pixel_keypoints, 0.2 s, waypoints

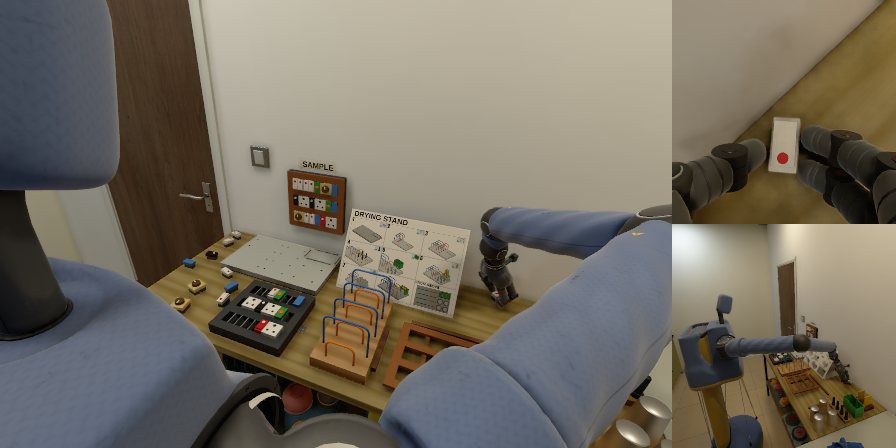R 562 240 1115, 37 65 66, 35 56 -75, 26, tips 0 -26 176, 15 23 178, -15 23 178. Base. Camera 738, 2 -89 -45

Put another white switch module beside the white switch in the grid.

R657573500655596497663607504t500504500i500495500m500495500 B500500500
